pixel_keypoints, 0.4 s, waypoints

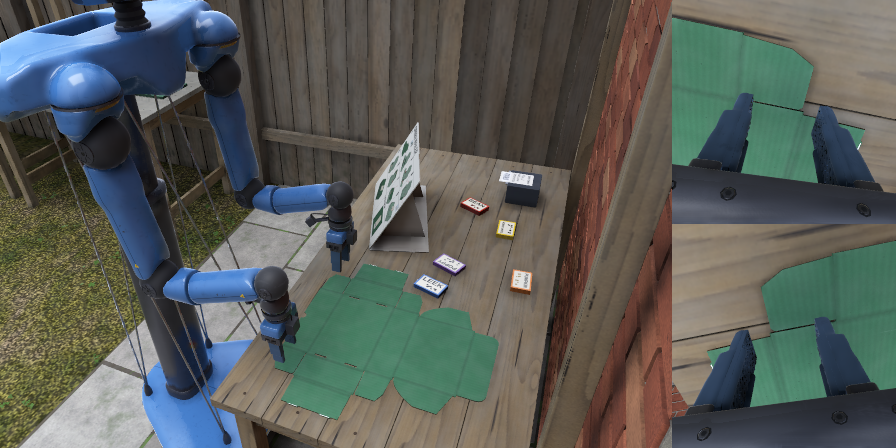R -126 303 1296, 7 78 62, 39 -60 70, 50. L 14 112 1562, 2 86 52, 40 -48 78, 50. Base. Camera 1057, -4 -82 -57

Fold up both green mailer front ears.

R442654524442717523455685523 L504522520 B500500500
